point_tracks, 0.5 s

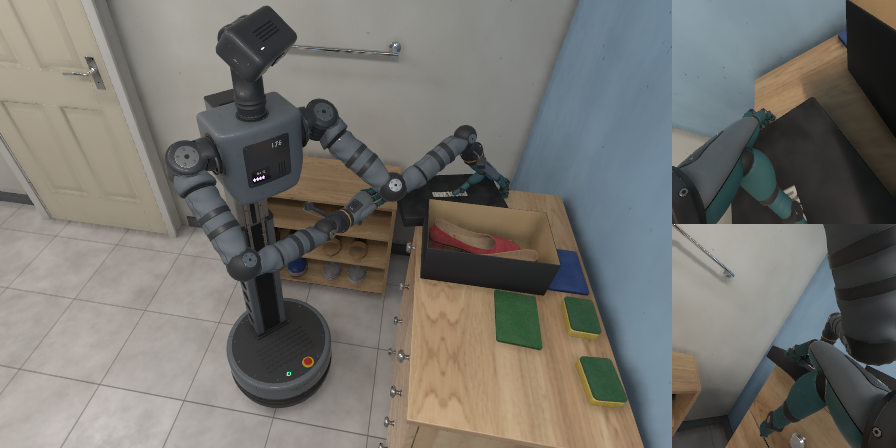R 104 -54 1297, 45 13 88, 54 -83 -16, 96, tips 15 -12 123, 21 106 124, 4 106 125, -13 107 122, -28 104 102. L 444 -83 1306, -12 78 62, -99 -3 -16, 96, tips 15 36 106, 21 -130 107, 4 -130 108, -13 -130 104, -31 -125 83. Camera 855, 1 -73 -69
0: (352.7, 198.7, 1.191)
1: (358.4, 221.1, 1.306)
2: (379.1, 189.8, 1.288)
3: (0.015, -0.012, 0.123)
4: (0.021, 0.106, 0.124)
5: (0.004, 0.106, 0.125)
6: (-0.013, 0.107, 0.122)
7: (-0.028, 0.104, 0.102)
10: (491.3, 162.9, 1.232)
11: (460.2, 195.6, 1.297)
12: (495.0, 197.0, 1.315)
13: (0.015, 0.036, 0.106)
14: (0.021, -0.130, 0.107)
15: (0.004, -0.130, 0.108)
16: (-0.013, -0.130, 0.104)
17: (-0.031, -0.125, 0.083)

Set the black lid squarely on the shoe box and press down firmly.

0: (358.5, 205.1, 1.216)
1: (364.2, 226.5, 1.331)
2: (384.9, 196.1, 1.311)
10: (490.1, 164.1, 1.229)
11: (458.7, 196.4, 1.295)
12: (493.7, 198.4, 1.312)
16: (-0.013, -0.131, 0.104)
